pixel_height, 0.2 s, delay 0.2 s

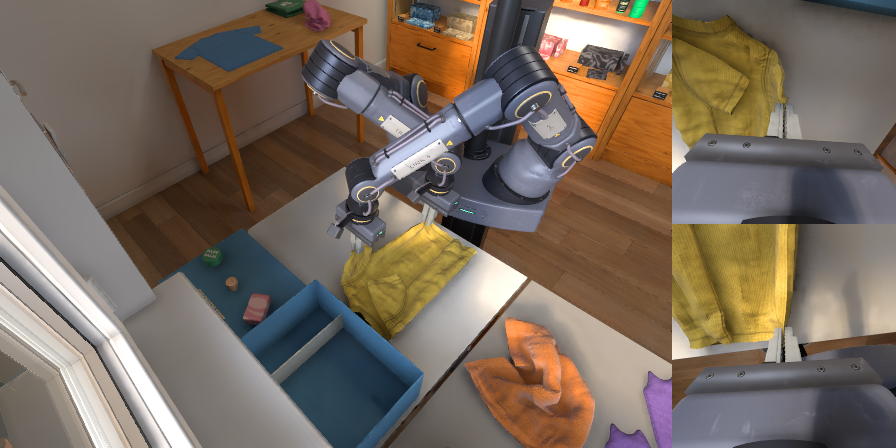R 198 770 737, -7 99 8, -69 -11 71, 3. L 8 734 620, -8 99 8, -69 -11 71, 3. Base. Camera 814, -4 72 69, 100 6 0

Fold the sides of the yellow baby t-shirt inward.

R430218053510500510497 L367248101510500509497
